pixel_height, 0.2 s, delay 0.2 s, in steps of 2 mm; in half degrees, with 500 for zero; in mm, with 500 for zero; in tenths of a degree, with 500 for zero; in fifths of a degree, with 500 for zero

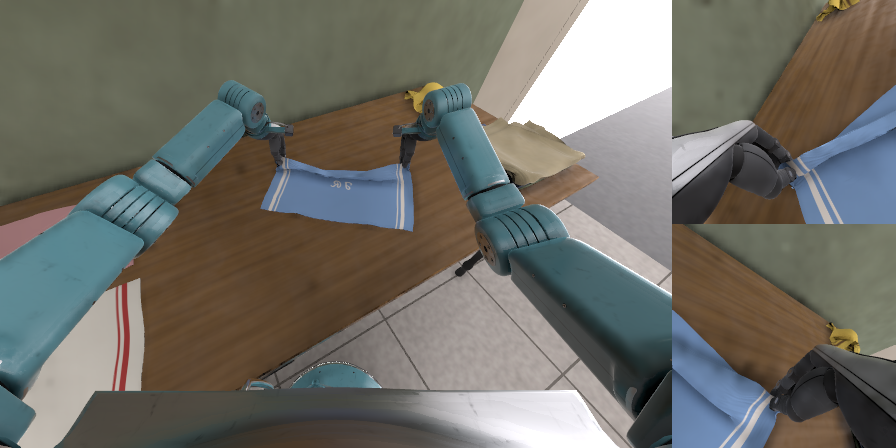R 201 431 524, 0 99 -10, 2 10 99, 0, tips 16 39 124, 22 49 125, 4 46 124. L -166 432 529, 0 99 -11, -2 -11 -99, 0, tips 18 -45 121, 23 -57 126, 6 -52 124. Base. Head 0 55. Camera 1278, 0 82 57, 100 0 0

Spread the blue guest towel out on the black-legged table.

R402162415497500500500t505538479i496474485m501490493 L280161415497500501501t502473485i496526487m499510495 B500500500
